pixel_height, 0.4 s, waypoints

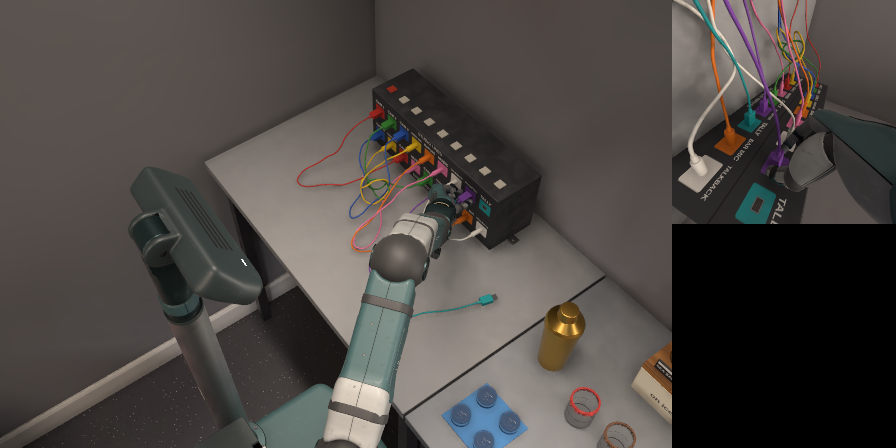R 230 1359 1143, 77 47 44, -51 4 86, 13, tips 17 29 124, 15 68 126, 7 45 64. Base. Camera 1497, -5 78 62, 100 6 0

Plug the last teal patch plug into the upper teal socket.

R462195151500500500505t498495500i500501499m500498509 B500500500
